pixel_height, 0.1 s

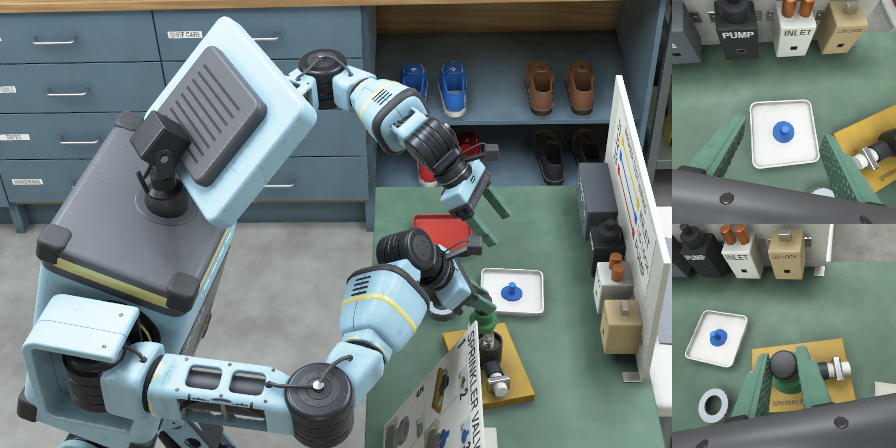R 182 1326 1335, 65 74 19, 27 1 -96, 25. L 229 1345 1552, 59 77 -25, -40 1 -92, 74. Base. Camera 1501, -3 65 76, 100 5 0

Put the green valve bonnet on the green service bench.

R465299174500486500475 L496225157 B500500500
